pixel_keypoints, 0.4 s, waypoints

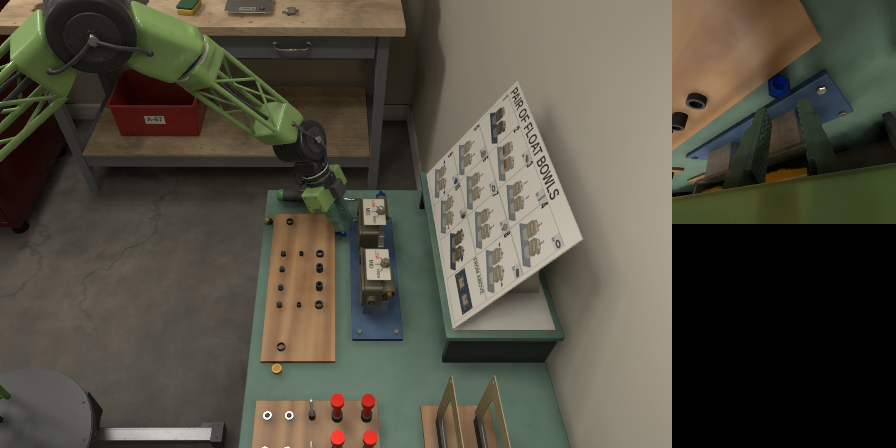R 21 3 1272, 41 74 54, 43 -67 60, 30. Base. Camera 1866, 1 -67 -75

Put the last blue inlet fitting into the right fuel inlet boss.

R486455519503523516512502516
